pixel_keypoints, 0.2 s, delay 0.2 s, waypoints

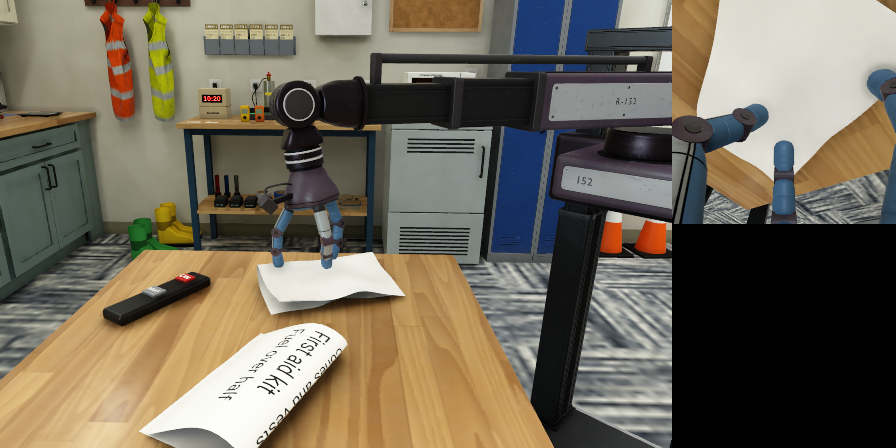R -23 53 817, 16 95 27, -30 -21 93, 66, tips 0 -23 147, 66 38 147, -20 11 147. Camera 1260, 1 -95 -31

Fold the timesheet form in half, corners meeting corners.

R469438515489552518476532511t500500500i500500500m500500500
